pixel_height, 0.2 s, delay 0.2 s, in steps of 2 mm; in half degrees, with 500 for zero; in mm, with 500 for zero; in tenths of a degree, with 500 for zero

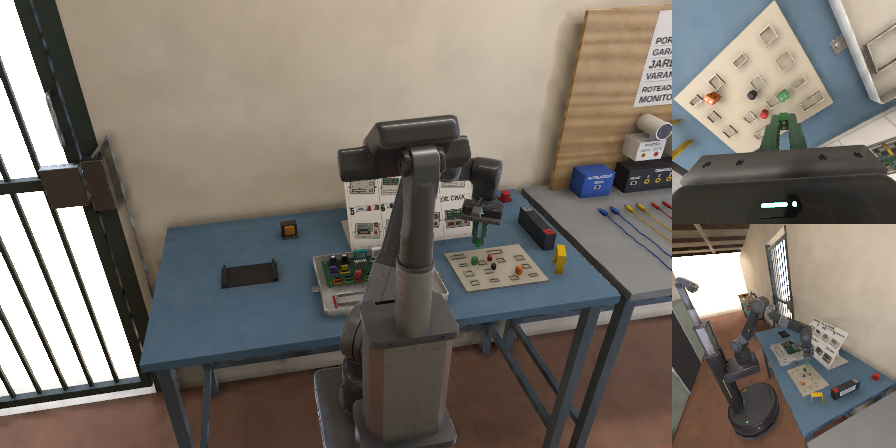R 398 867 1289, 0 100 0, -93 0 36, 12. Base. Camera 1771, -2 53 85, 100 3 0

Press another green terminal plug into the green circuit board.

R439245452500536500488 B500500500
